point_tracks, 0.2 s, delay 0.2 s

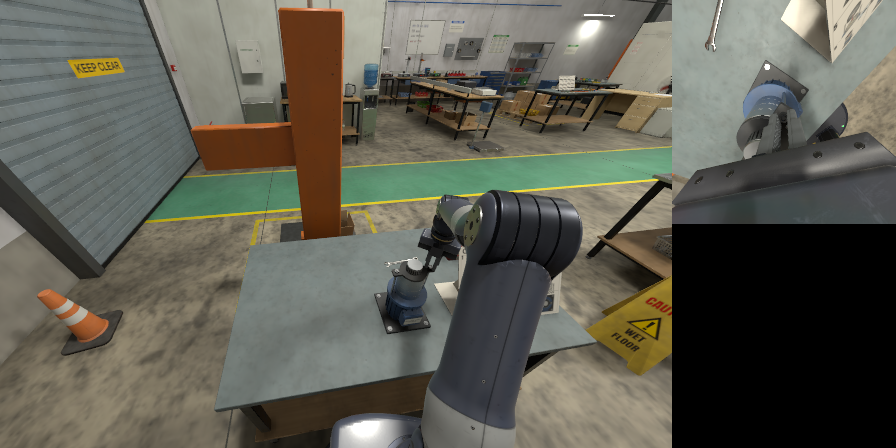R 314 135 740, 0 79 61, 85 32 -41, 12. Base. Camera 1580, 0 -79 -61
0: (440.7, 236.7, 0.666)
1: (425.0, 262.1, 0.746)
2: (435.1, 266.0, 0.733)
base: (0.000, 0.000, 0.000)

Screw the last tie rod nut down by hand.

0: (440.6, 236.9, 0.666)
1: (427.5, 262.3, 0.747)
2: (432.6, 266.1, 0.734)
